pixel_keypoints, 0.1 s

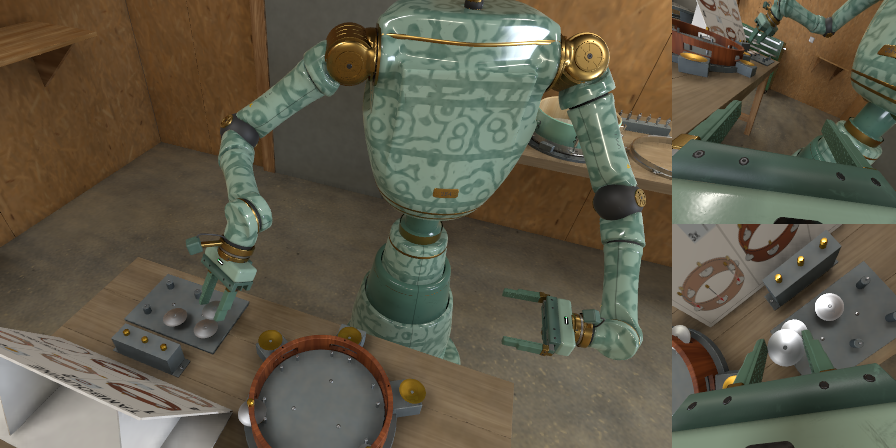R -251 168 846, -40 88 25, -70 -47 54, 47. L 371 198 895, -96 -15 24, 27 -71 65, 110. Base. Camera 1590, 4 -77 -63

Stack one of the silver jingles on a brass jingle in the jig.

R421556488408645491392618488 L731653500 B500500500
